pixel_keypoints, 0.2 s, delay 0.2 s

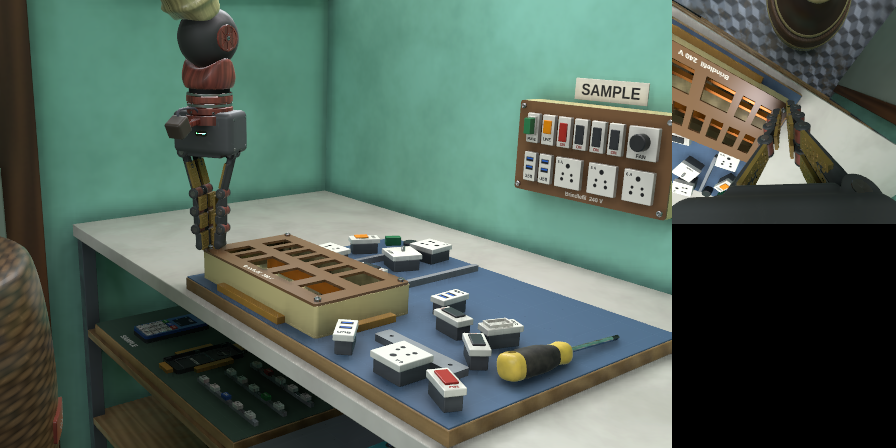R -177 15 1119, -2 97 26, -94 -10 33, 7. Camera 380, 2 -97 -25

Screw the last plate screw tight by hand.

R377392496381519490379512502
